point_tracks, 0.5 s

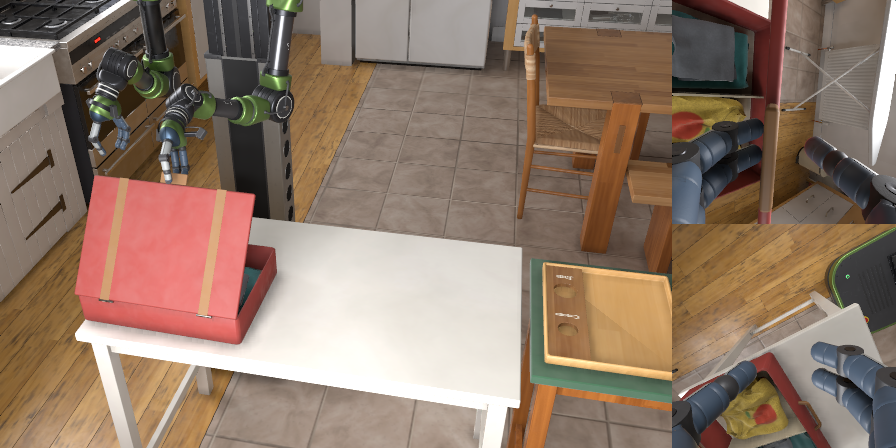R -636 -218 2035, 0 87 50, 60 -40 69, 42, tips 0 -30 146, 12 29 147, -12 29 146. L -401 -109 1767, 4 99 -17, -19 -16 -97, 32, tips 0 25 145, 12 -24 147, -12 -24 147. Base. Camera 1232, -1 -83 -56
0: (103.8, 106.0, 1.976)
1: (101.5, 149.8, 2.014)
2: (119.5, 142.7, 2.057)
3: (0.000, -0.030, 0.146)
4: (0.012, 0.029, 0.147)
5: (-0.012, 0.029, 0.146)
10: (172.2, 131.8, 1.787)
11: (167.6, 176.5, 1.742)
12: (176.3, 181.1, 1.792)
13: (0.000, 0.025, 0.145)
14: (0.012, -0.024, 0.147)
15: (-0.012, -0.024, 0.147)
base: (0.000, 0.000, 0.000)

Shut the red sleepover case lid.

0: (103.8, 106.1, 1.976)
1: (101.4, 149.9, 2.014)
2: (119.5, 142.7, 2.057)
3: (0.000, -0.031, 0.146)
5: (-0.012, 0.029, 0.147)
10: (179.7, 138.4, 1.835)
11: (175.6, 181.8, 1.788)
12: (183.8, 186.4, 1.838)
